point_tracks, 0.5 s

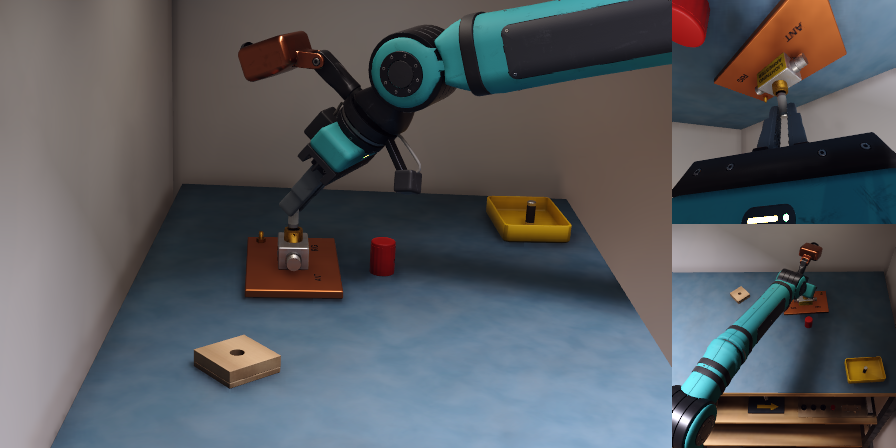R -47 -26 1306, -60 63 50, -44 27 -86, 11. Camera 1278, 4 -95 -32
0: (357.2, 131.5, 1.246)
1: (300.9, 197.0, 1.319)
2: (288.5, 203.6, 1.293)

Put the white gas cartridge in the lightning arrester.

0: (356.7, 139.4, 1.248)
1: (298.3, 205.6, 1.317)
2: (290.3, 210.0, 1.300)
